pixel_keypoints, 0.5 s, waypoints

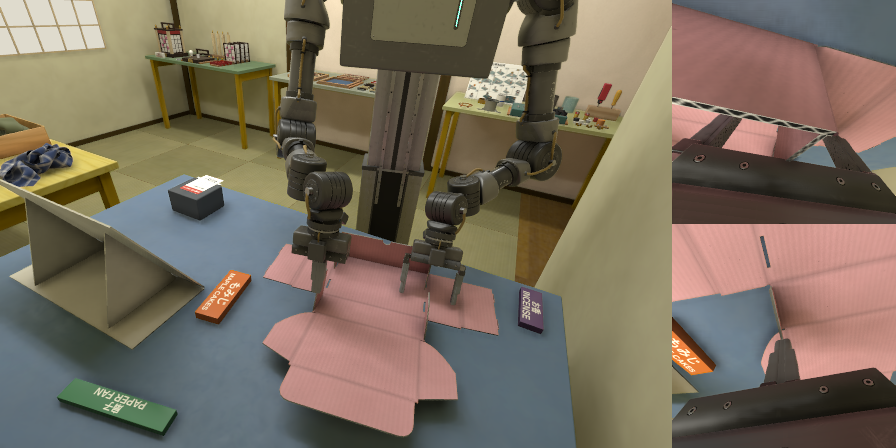R -40 131 711, -12 94 33, 97 18 -17, 0. L 219 166 805, -18 98 12, 96 20 -19, 110. Base. Camera 586, 6 -83 -55

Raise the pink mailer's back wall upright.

R493485554484560551492562551 L599538516615618514565602510 B500500500
